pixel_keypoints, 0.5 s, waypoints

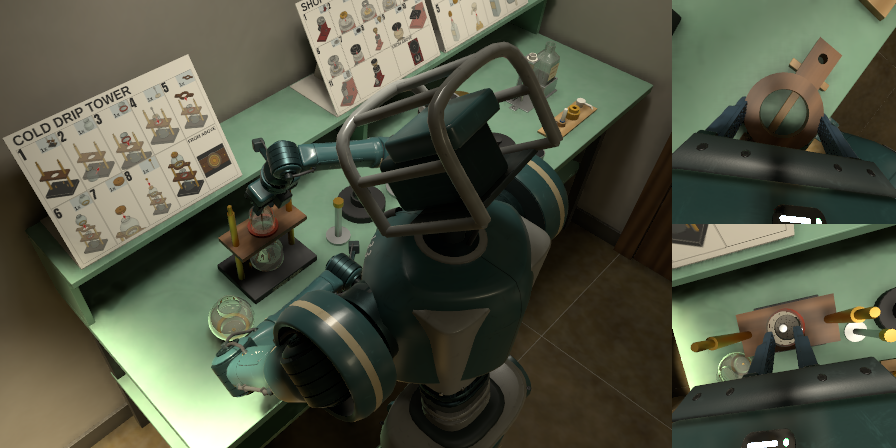R -161 -41 1426, -29 41 87, 71 -52 48, 27. L 47 179 1499, 15 39 91, 92 29 -28, 92. Base. Camera 1244, 0 -68 -74

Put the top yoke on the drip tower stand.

R502407510479464500487444504 L497555459526591462484570461
